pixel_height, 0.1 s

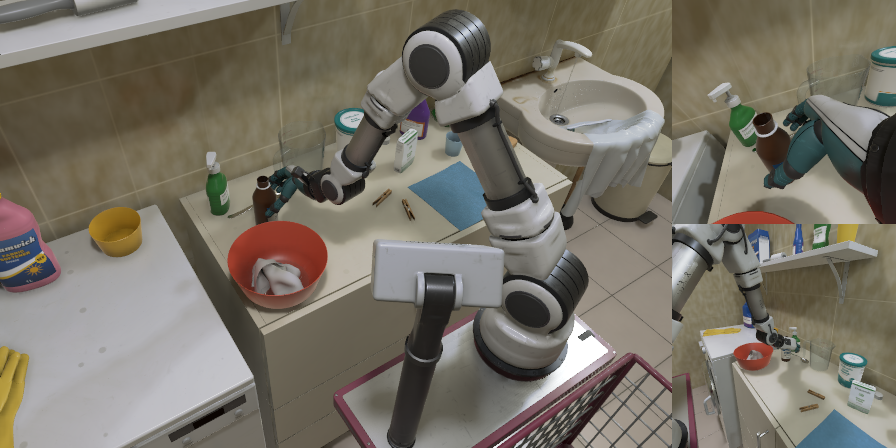R -136 846 927, -71 71 -5, -7 1 100, 85, tips 15 -3 124, 21 97 125, 4 97 125, -13 98 122. Camera 934, 1 71 71, 100 -2 0

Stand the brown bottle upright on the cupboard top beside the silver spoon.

R281187120500500500501t500500500i500500500m500500500r500500500
